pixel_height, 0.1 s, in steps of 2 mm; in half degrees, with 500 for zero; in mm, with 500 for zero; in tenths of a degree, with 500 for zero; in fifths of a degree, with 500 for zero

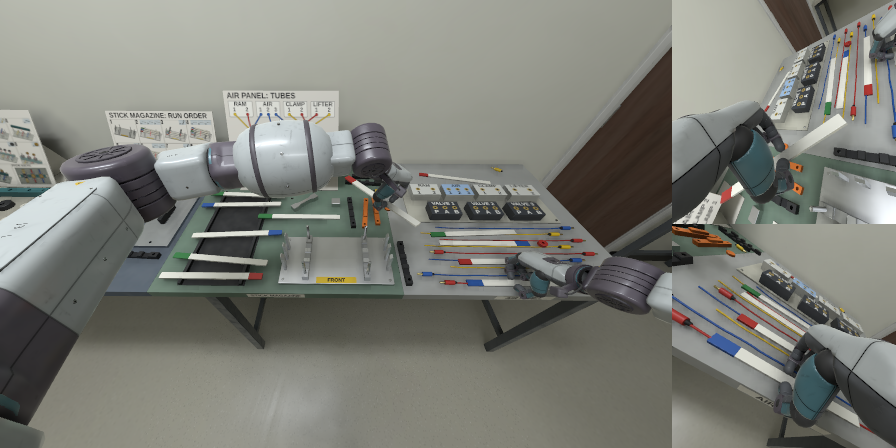R 534 620 318, -1 100 0, 1 0 100, 5, tips 24 39 132, 27 75 134, 8 54 86. L 153 460 500, -7 99 11, -75 2 -66, 5, tips 24 -39 133, 27 -74 136, 9 -56 78. Base. Head 0 48. Camera 1437, 0 74 67, 100 0 0

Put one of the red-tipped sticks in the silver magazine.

R512284406499500500498t500501499i500499500m500500500 L376212488499468502495t501493497i501507496m500501501 B500500500 E500500
